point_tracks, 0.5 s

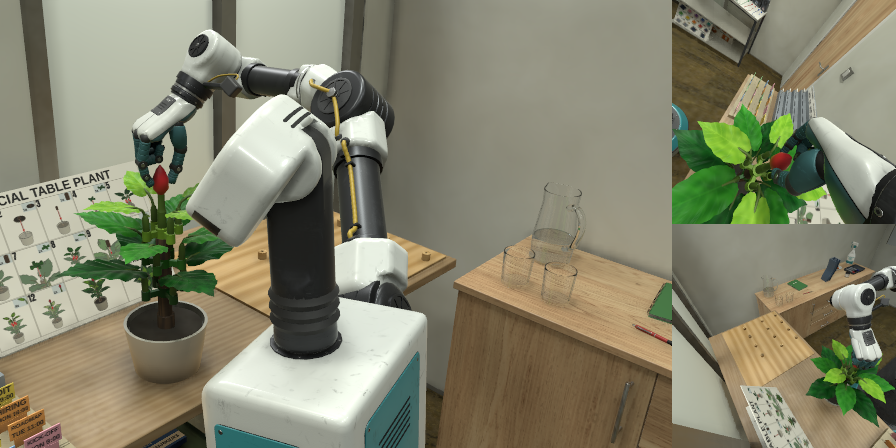R -297 -78 1242, -7 91 41, -81 19 -56, 12, tips 15 29 125, 15 66 125, 7 45 69, -10 41 62, -22 40 56. Base. Camera 823, 6 -91 -40
0: (158.2, 107.8, 1.194)
1: (168.9, 175.4, 1.251)
2: (151.3, 178.2, 1.234)
3: (0.015, 0.029, 0.125)
4: (0.015, 0.066, 0.125)
5: (0.007, 0.045, 0.069)
6: (-0.010, 0.041, 0.062)
7: (-0.022, 0.040, 0.056)
base: (0.000, 0.000, 0.000)

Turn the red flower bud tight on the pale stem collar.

0: (158.5, 107.5, 1.193)
1: (169.0, 175.3, 1.250)
2: (151.7, 178.0, 1.233)
3: (0.001, 0.031, 0.124)
4: (0.030, 0.065, 0.125)
7: (-0.021, 0.040, 0.056)
